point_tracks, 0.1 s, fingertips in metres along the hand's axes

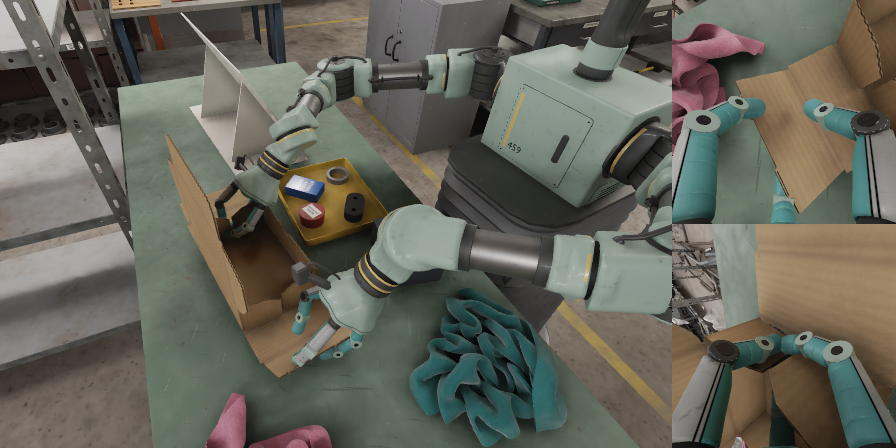R -222 11 797, -59 78 20, 77 48 42, 1, tips 0 -9 144, 5 1 142, -11 2 144. L -40 182 581, -58 70 42, -49 -71 51, 44, tips 0 30 147, 26 -14 146, -26 -16 147. Base. Camera 1460, 3 -71 -71
0: (259.7, 182.0, 0.773)
1: (223.2, 226.1, 0.793)
2: (232.1, 230.9, 0.801)
3 thumb: (0.000, -0.009, 0.144)
4 index: (0.005, 0.001, 0.142)
5 middle: (-0.011, 0.002, 0.144)
10: (356.1, 294.2, 0.530)
11: (298.9, 325.6, 0.597)
12: (318.2, 362.5, 0.565)
13 thumb: (0.000, 0.030, 0.147)
14 index: (0.026, -0.014, 0.146)
15 middle: (-0.026, -0.016, 0.147)
base: (0.000, 0.000, 0.000)

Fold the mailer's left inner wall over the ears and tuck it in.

0: (261.4, 188.5, 0.781)
1: (224.0, 231.0, 0.800)
2: (232.3, 235.7, 0.809)
3 thumb: (0.000, 0.000, 0.139)
4 index: (-0.006, -0.003, 0.135)
5 middle: (0.005, -0.003, 0.135)
10: (355.0, 294.2, 0.531)
11: (298.1, 326.3, 0.597)
12: (317.4, 362.4, 0.565)
13 thumb: (0.000, 0.030, 0.146)
14 index: (0.026, -0.015, 0.146)
15 middle: (-0.026, -0.012, 0.147)
